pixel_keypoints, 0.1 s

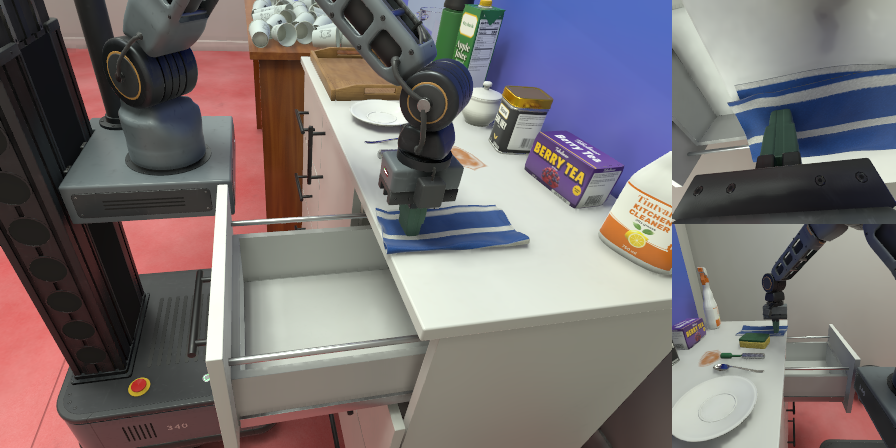R 108 -3 587, -6 79 60, 98 -7 19, 0. Camera 1158, 7 -80 -60

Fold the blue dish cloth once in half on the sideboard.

R583386502561497501573496502
